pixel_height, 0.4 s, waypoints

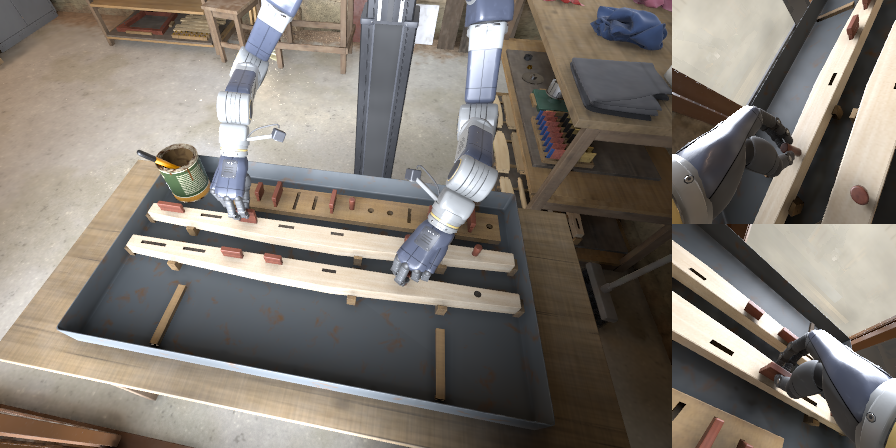R -229 645 521, -1 100 -4, -17 -4 -99, 7, tips 14 36 124, 23 59 125, 6 59 125, -10 43 56, -22 42 51. L 146 645 348, 0 100 -5, 71 3 70, 9, tips 15 -35 124, 24 -58 124, 6 -60 124, -10 -43 56, -22 -41 51. Base. Camera 744, -1 80 59, 100 1 0

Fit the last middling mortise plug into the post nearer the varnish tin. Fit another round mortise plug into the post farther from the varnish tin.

R244210094501500500493t502521492i499489496m500490496r500499501l501500501 L406272096501500500491t500495499i500502500m500503499r500501500l500500500 B501500500
